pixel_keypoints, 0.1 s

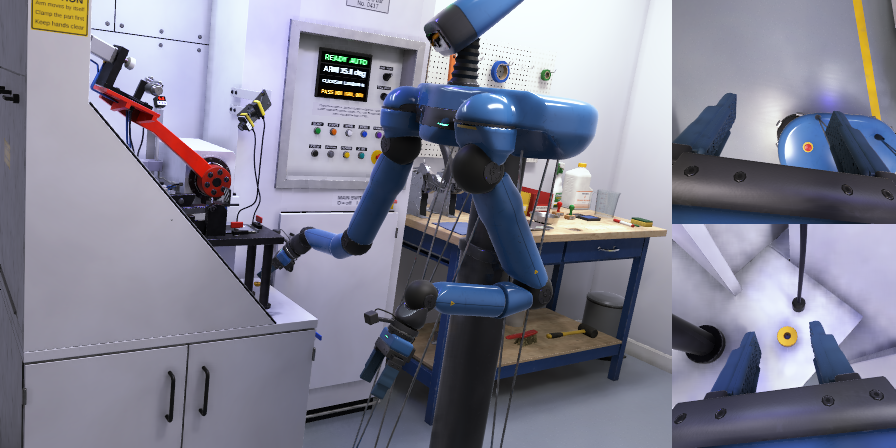R -266 178 2364, -77 59 26, 12 -26 96, 52. L 83 357 1444, -49 87 0, -20 -11 97, 94. Base. Camera 1457, 11 -97 -21

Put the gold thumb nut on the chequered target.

R454542500428573500433566500 L561666500 B500500500
